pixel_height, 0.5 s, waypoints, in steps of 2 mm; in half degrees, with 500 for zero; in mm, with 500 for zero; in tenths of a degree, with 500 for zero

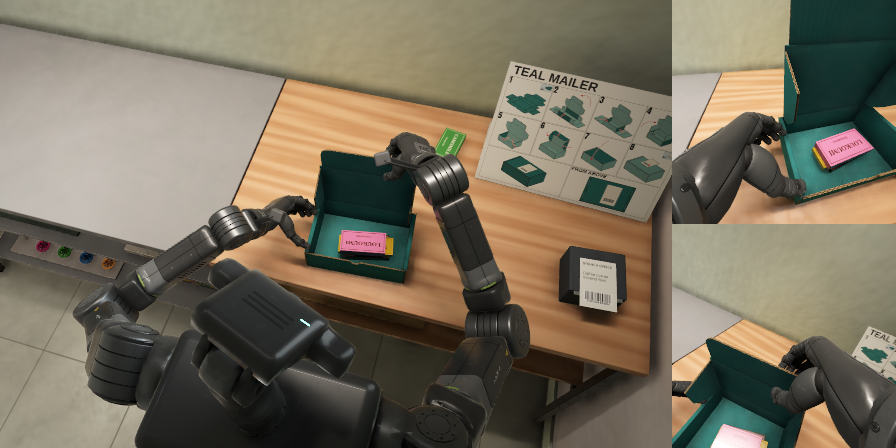R 76 928 642, -39 90 18, 16 -13 98, 27, tips 15 26 124, 21 68 125, 4 68 125, -12 68 122, -27 70 110. L -106 1104 597, 57 81 -11, -15 -3 -99, 74, tips 19 -2 124, 21 -91 125, 4 -91 125, -13 -91 121, -27 -93 108. Base. Camera 1969, -3 88 48, 100 4 0

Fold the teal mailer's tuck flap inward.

R389165521500500500499t500502500i500498500m500498500r500497500l500497500 L308230428500500501485t488496500i500500500m500500500r500500500l500500500 B500500500
